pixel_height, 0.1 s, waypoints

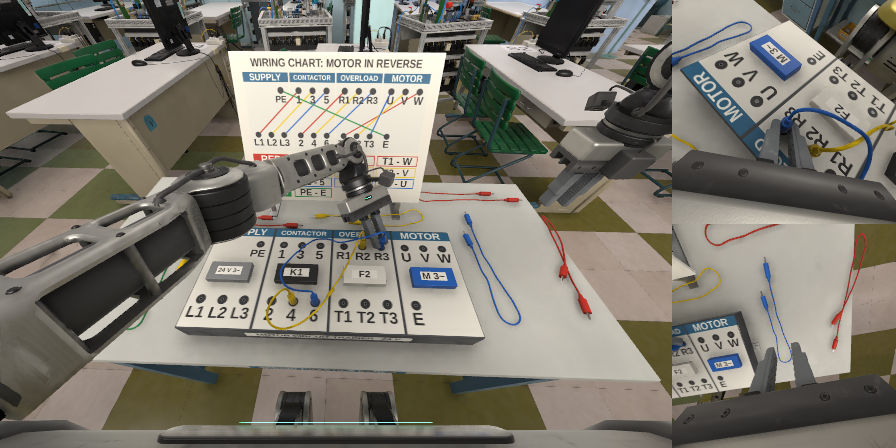R 398 279 294, 0 100 0, 100 0 1, 21. L 101 426 305, 39 71 -59, -83 0 -55, 12. Base. Head 0 50. Camera 495, 0 77 64, 100 0 0

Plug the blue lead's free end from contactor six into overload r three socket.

R557197216500501501501 L378240069501499500509 B501500500 E499500
